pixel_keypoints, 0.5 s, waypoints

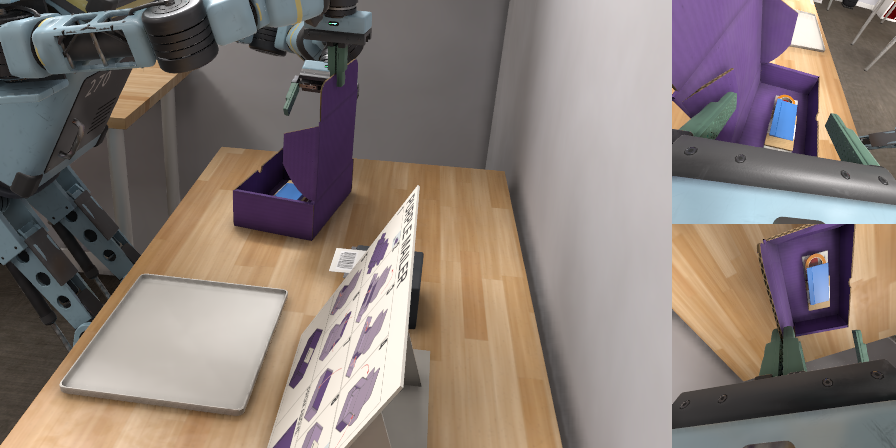R 3 -264 1359, -1 86 50, -95 -16 26, 2. L -40 -225 1507, -27 81 -52, -96 -17 22, 109. Base. Camera 656, 4 -89 -45

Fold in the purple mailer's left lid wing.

R501187502504286503496284502 L489257532452312531493321537 B500500500
